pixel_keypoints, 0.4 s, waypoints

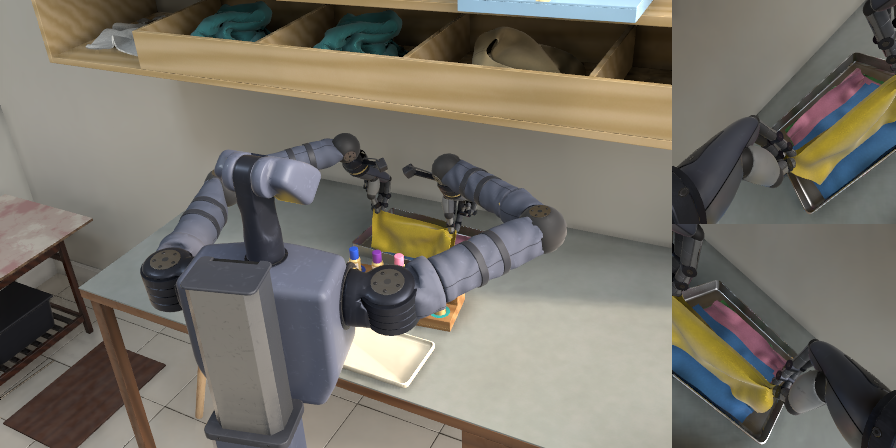R 292 6 1889, 3 89 45, 45 -41 79, 0, tips 16 34 123, 24 45 124, 6 42 123, -10 43 56, -22 41 51. L 112 -43 2004, 4 90 44, -68 34 -64, 0, tips 19 -39 123, 26 -50 125, 5 -39 121, -10 -43 56, -22 -42 51. Base. Camera 1128, -10 -85 -52

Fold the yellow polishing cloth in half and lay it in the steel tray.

R623437516620505516623500516t504535483i494484492m498487492r500500500l500500500 L548413515546477515551472515t501469483i493516492m499509494r500500500l501501501 B500500500
